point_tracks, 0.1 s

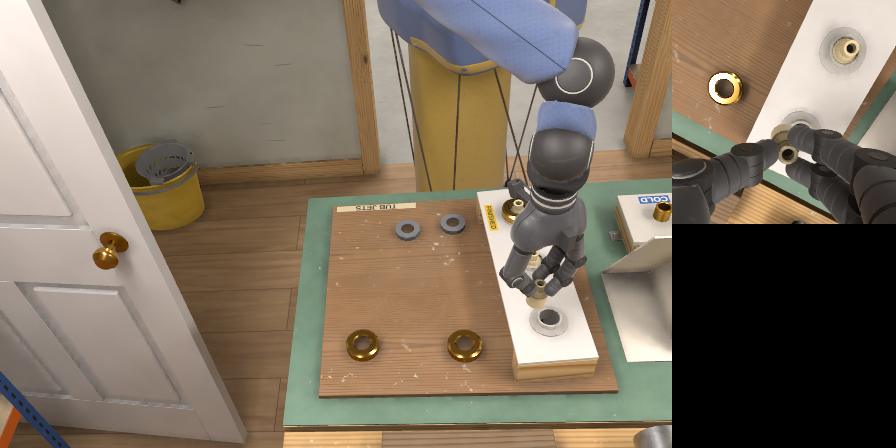R 314 89 1013, 12 69 72, 91 -36 20, 5, tips 0 -15 176, 15 12 178, -15 13 178. Base. Camera 1880, -13 -69 -71
0: (546.7, 227.8, 0.927)
1: (530.8, 283.9, 1.010)
2: (544.7, 277.7, 1.015)
3: (0.000, -0.015, 0.176)
4: (0.015, 0.012, 0.178)
5: (-0.015, 0.013, 0.178)
base: (0.000, 0.000, 0.000)

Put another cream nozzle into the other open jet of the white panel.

0: (560.1, 226.9, 0.927)
1: (545.1, 282.4, 1.011)
2: (556.0, 277.4, 1.015)
3: (0.000, -0.012, 0.175)
4: (0.015, 0.009, 0.177)
5: (-0.015, 0.009, 0.177)
